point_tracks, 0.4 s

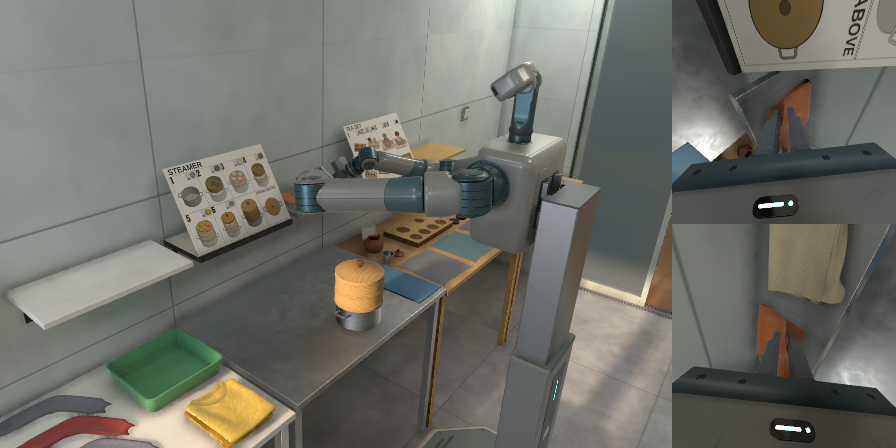R -67 -132 2123, -74 45 50, 50 86 -4, 15. L -137 -94 2038, -33 24 91, -51 -86 4, 15. Base. Camera 1126, 1 -92 -40
0: (340.4, 175.6, 2.063)
1: (316.2, 186.6, 2.124)
2: (320.6, 194.1, 2.123)
10: (308.6, 189.6, 1.928)
11: (297.5, 194.9, 2.039)
12: (302.1, 202.6, 2.037)
base: (0.000, 0.000, 0.000)

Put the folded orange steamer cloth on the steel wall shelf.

0: (345.2, 174.7, 2.052)
1: (320.9, 186.1, 2.114)
2: (325.4, 193.6, 2.112)
10: (311.6, 189.7, 1.910)
11: (300.3, 195.1, 2.021)
12: (304.9, 202.9, 2.019)
